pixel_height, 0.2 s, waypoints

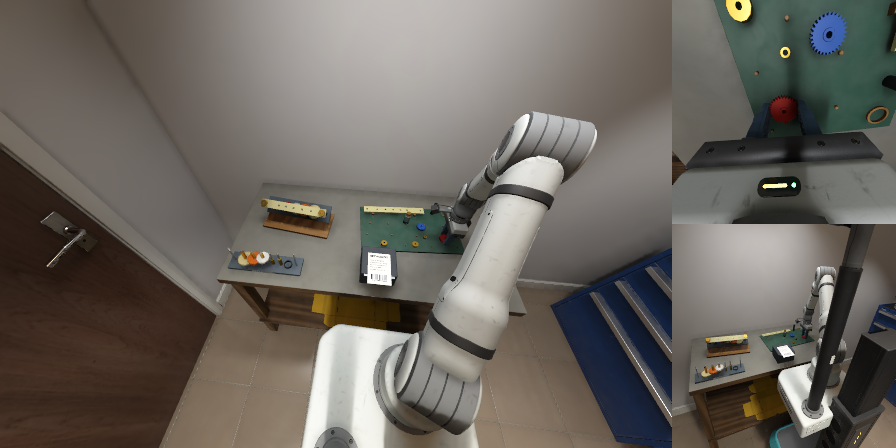R 427 712 512, 0 100 0, 12 0 99, 38. Base. Head 8 51. Camera 746, 0 77 63, 100 0 0

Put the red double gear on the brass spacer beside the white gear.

R445233058500500500490 B500500500 E500500
